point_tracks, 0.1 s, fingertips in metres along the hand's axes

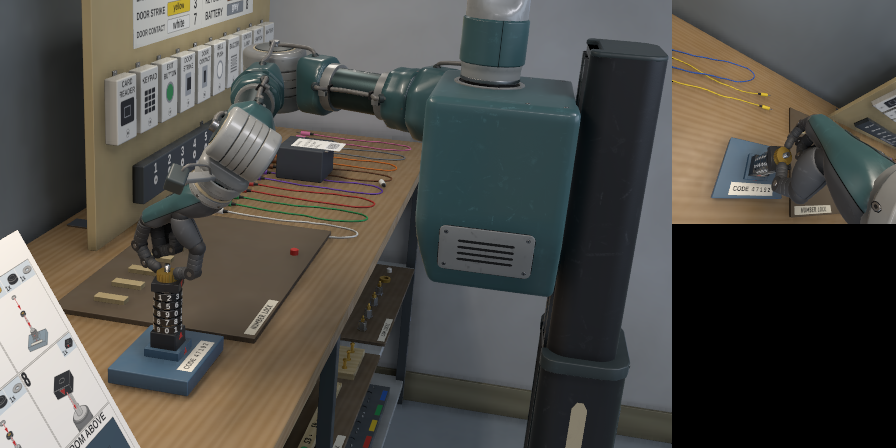R -219 71 1225, -6 95 31, -85 -21 48, 12, tips 16 28 107, 17 66 107, 7 45 62, -10 42 56, -22 42 51. Base. Camera 605, 6 -94 -32
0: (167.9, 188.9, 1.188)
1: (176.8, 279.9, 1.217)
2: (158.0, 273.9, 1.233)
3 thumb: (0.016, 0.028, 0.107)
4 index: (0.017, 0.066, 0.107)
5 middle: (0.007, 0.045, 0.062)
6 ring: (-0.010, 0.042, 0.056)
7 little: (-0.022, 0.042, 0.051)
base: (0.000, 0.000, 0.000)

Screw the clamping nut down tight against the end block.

0: (167.2, 191.4, 1.190)
1: (174.0, 280.9, 1.223)
2: (162.6, 277.3, 1.233)
3 thumb: (0.020, 0.052, 0.093)
4 index: (0.022, 0.044, 0.095)
6 ring: (-0.011, 0.042, 0.057)
7 little: (-0.021, 0.042, 0.051)
